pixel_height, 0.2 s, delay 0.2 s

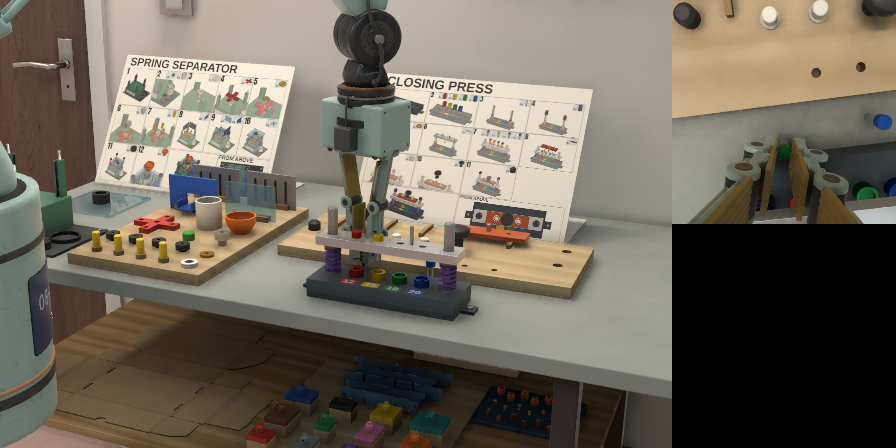R 48 521 1519, 0 100 0, 78 0 -63, 15. Base. Camera 579, 0 30 95, 100 0 0

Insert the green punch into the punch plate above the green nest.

R364235076500501500493 B500500500
